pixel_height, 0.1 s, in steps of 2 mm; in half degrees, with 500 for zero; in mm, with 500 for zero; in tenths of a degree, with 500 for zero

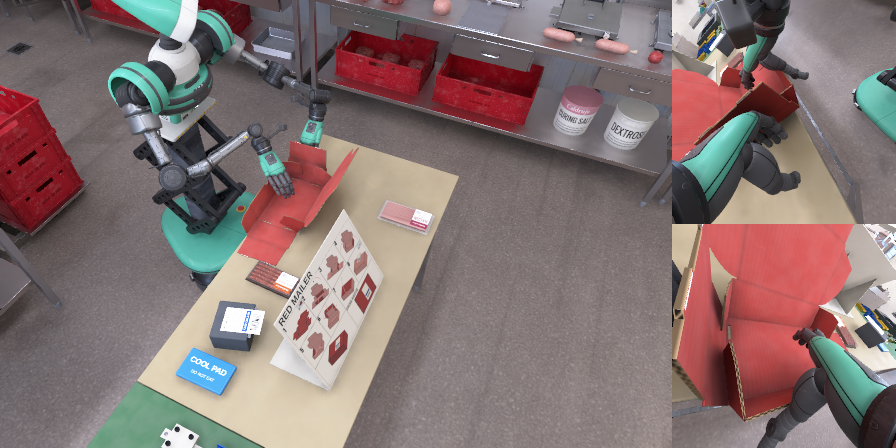R -193 1284 1280, 10 100 0, 53 -5 -85, 96, tips 15 -36 106, 21 130 107, 4 130 108, -13 131 104, -31 125 83. L -92 1253 1429, 5 99 13, 39 -14 91, 55, tips 15 -12 124, 21 -81 125, 4 -81 125, -13 -82 122, -28 -84 109. Base. Camera 2119, 1 77 64, 100 -1 0

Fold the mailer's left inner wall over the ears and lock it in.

R281182417t500500500i500500500m500500500 L308150433500500500501t500500500i500500500m500500500r500500500l500500500 B500500500
